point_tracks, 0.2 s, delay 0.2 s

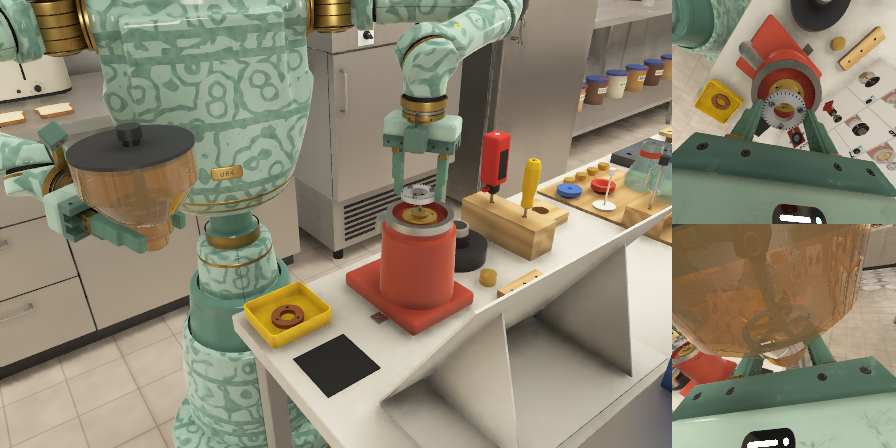R -210 6 610, 87 36 -34, -48 44 -76, 52. L 134 -57 846, 2 88 48, 91 18 -37, 57. Base. Camera 1374, -3 -87 -49
0: (83.5, 193.0, 0.651)
1: (177.4, 215.3, 0.637)
2: (131.7, 242.5, 0.582)
10: (422.0, 115.7, 0.789)
11: (441.3, 191.6, 0.832)
12: (395.2, 184.4, 0.861)
base: (0.000, 0.000, 0.000)

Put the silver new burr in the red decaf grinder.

0: (83.3, 192.8, 0.650)
1: (174.2, 216.9, 0.632)
2: (135.0, 240.2, 0.586)
10: (424.0, 118.5, 0.795)
11: (440.0, 193.2, 0.840)
12: (400.3, 187.0, 0.864)
